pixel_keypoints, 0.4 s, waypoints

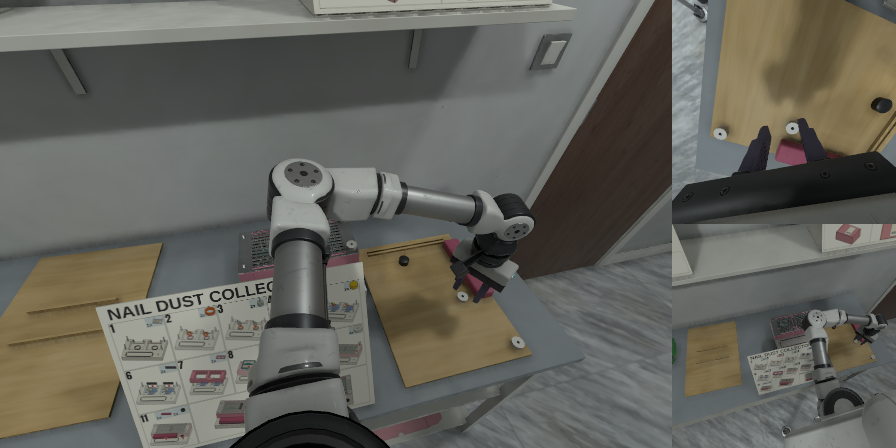R 297 150 673, -1 72 69, -70 -50 51, 38. Base. Camera 672, 0 -72 -70

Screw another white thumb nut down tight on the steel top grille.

R696589443685643461656632438 B500500500
